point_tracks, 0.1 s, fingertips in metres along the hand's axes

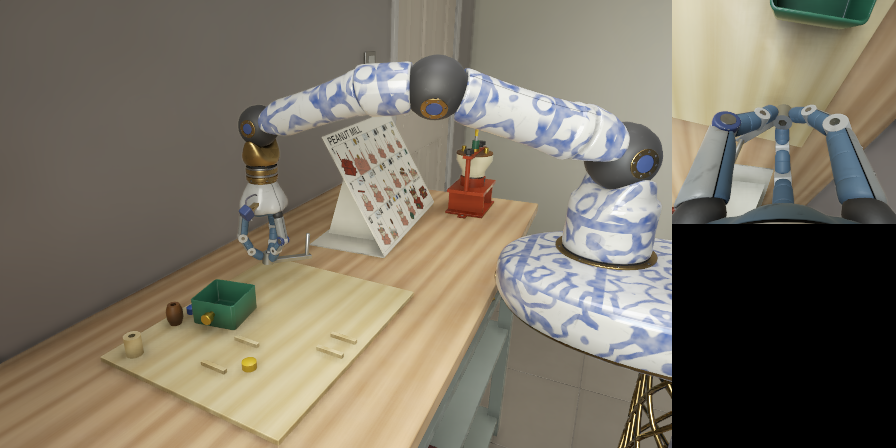R -137 57 985, 1 93 36, -75 -23 62, 15, tips 0 -16 146, 11 8 145, -16 7 146. Base. Camera 475, -2 -94 -35
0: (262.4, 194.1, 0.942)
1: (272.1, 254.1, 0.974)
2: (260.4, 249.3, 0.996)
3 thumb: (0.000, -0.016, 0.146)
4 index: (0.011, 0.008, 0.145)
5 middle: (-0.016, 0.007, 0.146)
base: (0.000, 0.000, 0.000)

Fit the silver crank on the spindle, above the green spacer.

0: (262.0, 192.6, 0.941)
1: (269.4, 251.6, 0.977)
2: (262.5, 248.9, 0.990)
3 thumb: (0.000, 0.002, 0.136)
4 index: (-0.009, -0.008, 0.130)
5 middle: (0.012, -0.005, 0.128)
